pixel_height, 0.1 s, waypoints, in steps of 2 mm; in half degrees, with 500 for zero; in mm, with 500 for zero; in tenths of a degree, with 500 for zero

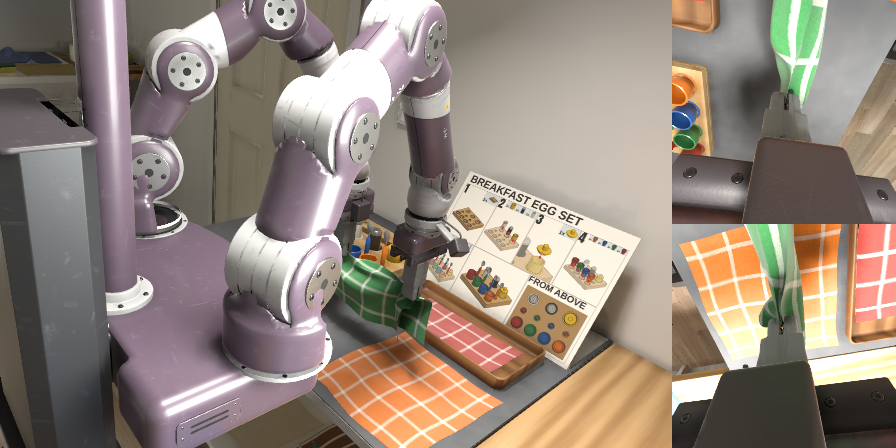R 192 494 833, 2 100 3, 76 -3 65, 2. L 71 494 973, 2 100 3, -76 4 -65, 2. Base. Camera 1474, 5 42 91, 99 -11 0

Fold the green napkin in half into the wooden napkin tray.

R439299490496500503502 L367254490502500496498 B500500500
